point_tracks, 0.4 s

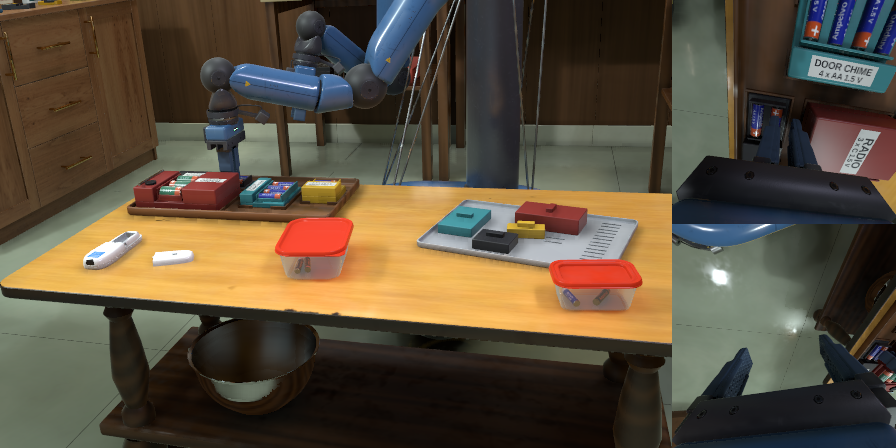R -98 -282 1877, -15 97 19, 12 21 -97, 94. L -234 -107 1622, 7 93 36, -30 37 -88, 16. Base. Camera 505, -6 -93 -36
0: (303.9, 66.6, 1.854)
1: (295.6, 112.2, 1.932)
2: (298.8, 115.1, 1.822)
10: (223.4, 122.4, 1.578)
11: (226.5, 177.7, 1.606)
12: (233.5, 172.6, 1.638)
base: (0.000, 0.000, 0.000)

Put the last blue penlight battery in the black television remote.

0: (303.3, 66.9, 1.854)
1: (295.2, 112.5, 1.932)
2: (298.3, 115.5, 1.822)
10: (222.7, 105.8, 1.565)
11: (224.8, 161.9, 1.593)
12: (231.7, 157.3, 1.624)
base: (0.001, 0.000, -0.001)
